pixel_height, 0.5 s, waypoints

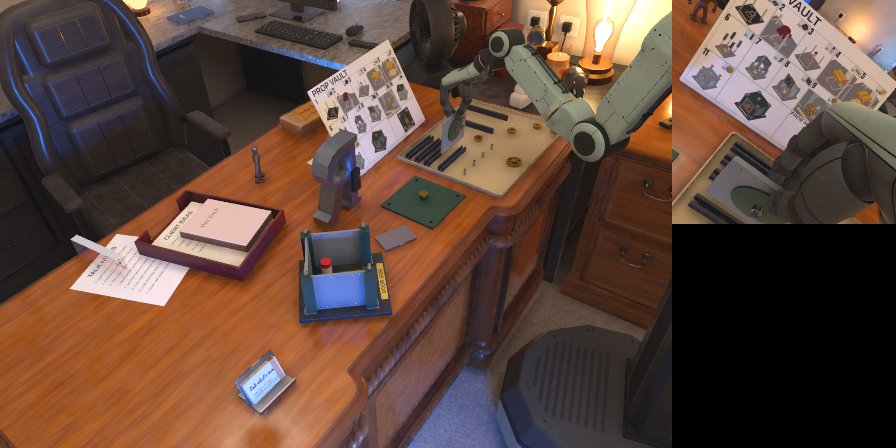R 283 813 1419, 0 100 1, -77 0 64, 0, tips 19 45 148, 30 65 150, 9 64 150, -14 51 68. Base. Camera 983, -5 65 76, 100 8 0

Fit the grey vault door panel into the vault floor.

R444091261496493496499t503525490i497488495m498486493r500500500 B500500500
